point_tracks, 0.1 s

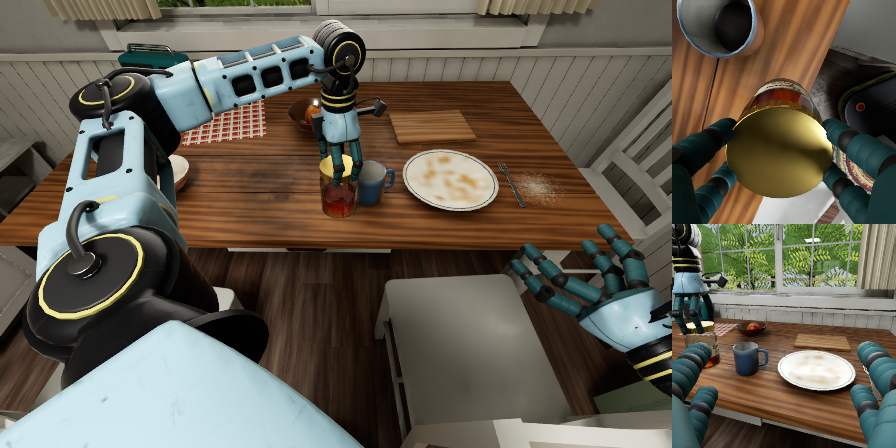R 317 37 424, -27 -73 63, 96 -22 16, 106, tips 19 -61 131, 19 62 131, -19 61 131, -19 -61 131. L 7 -118 624, 2 66 75, 33 71 -62, 59, tips 19 34 130, 19 -41 131, -19 -42 131, -19 35 131. Camera 588, -2 -65 -76
0: (639.1, 331.4, 0.348)
1: (522.9, 260.1, 0.413)
2: (599.0, 239.3, 0.434)
3: (0.019, -0.061, 0.131)
4: (0.019, 0.062, 0.131)
5: (-0.019, 0.061, 0.131)
6: (-0.019, -0.061, 0.131)
10: (337.7, 111.5, 0.534)
11: (345.0, 177.6, 0.600)
12: (332.2, 155.0, 0.649)
13: (0.019, 0.034, 0.130)
14: (0.019, -0.041, 0.131)
15: (-0.019, -0.042, 0.131)
16: (-0.019, 0.035, 0.131)

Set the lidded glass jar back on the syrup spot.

0: (639.2, 331.7, 0.348)
1: (523.1, 260.1, 0.413)
2: (599.6, 239.3, 0.433)
10: (304.3, 112.5, 0.563)
11: (314.8, 172.7, 0.635)
12: (304.2, 155.7, 0.674)
13: (0.018, 0.003, 0.120)
14: (0.023, 0.009, 0.112)
15: (-0.015, 0.008, 0.113)
16: (-0.015, -0.013, 0.111)
